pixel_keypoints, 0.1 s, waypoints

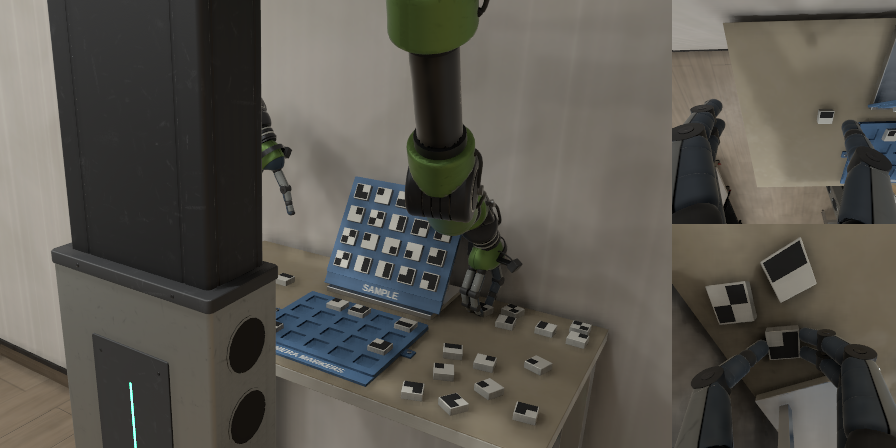R 314 172 1431, -3 95 31, -74 19 -64, 33, tips 0 -26 145, 12 24 146, -12 24 146. L -166 -51 1619, -3 95 31, 78 22 -59, 126, tips 0 75 145, 12 -74 147, -12 -74 147. Base. Camera 632, 3 -95 -32

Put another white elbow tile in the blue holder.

R649535498649610495638617502t500508498i500493499m500493498 L431395499454476499411458500 B501500500
